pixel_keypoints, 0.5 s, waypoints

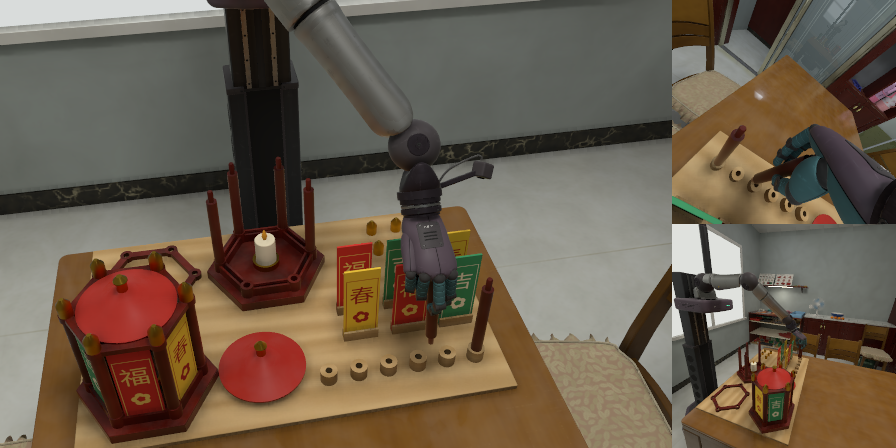R 151 113 1089, 0 76 65, 19 64 -75, 11, tips 15 32 124, 24 56 125, 7 59 125, -10 40 61, -21 40 55. Base. Camera 1756, 0 -76 -65

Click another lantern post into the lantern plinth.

R510515495508595492511609500t501510497i499495498m500495498r500500497l500500498
